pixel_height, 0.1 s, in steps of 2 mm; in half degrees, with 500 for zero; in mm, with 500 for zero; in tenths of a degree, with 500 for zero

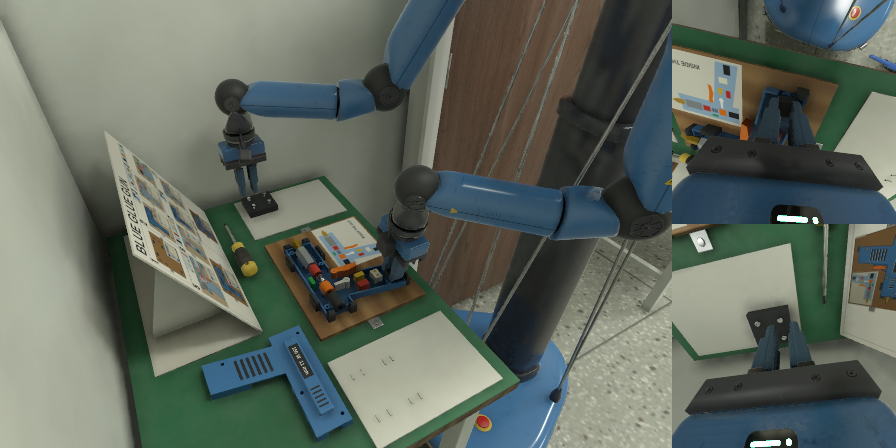R -216 570 860, 0 100 0, -88 0 -47, 18. L 109 608 619, -9 98 16, 46 19 -87, 17. Base. Camera 1432, -1 62 78, 100 1 0

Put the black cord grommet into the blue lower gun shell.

R247187431 L392268411493500496493 B500500500
